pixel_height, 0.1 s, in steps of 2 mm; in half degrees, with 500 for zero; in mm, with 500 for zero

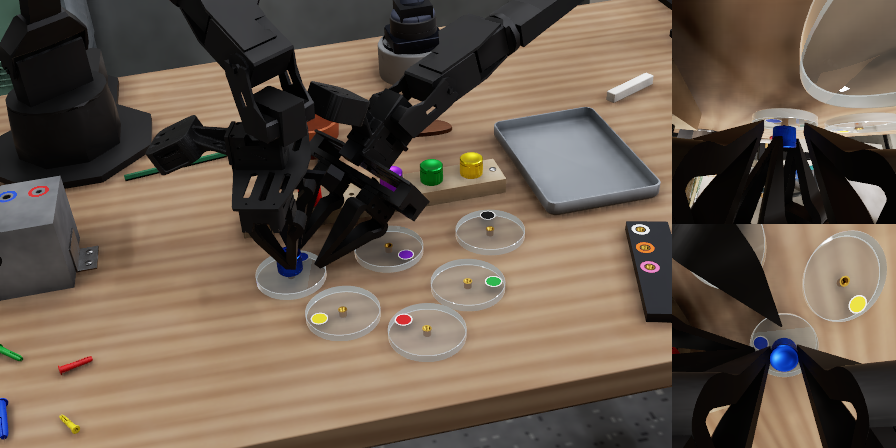R -91 505 677, 0 100 0, -13 0 -99, 23. L -70 515 695, -64 58 -50, 61 0 -79, 36. Camera 1258, -5 57 82, 100 9 0

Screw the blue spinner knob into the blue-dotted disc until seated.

R287250376500542500495 L311246371
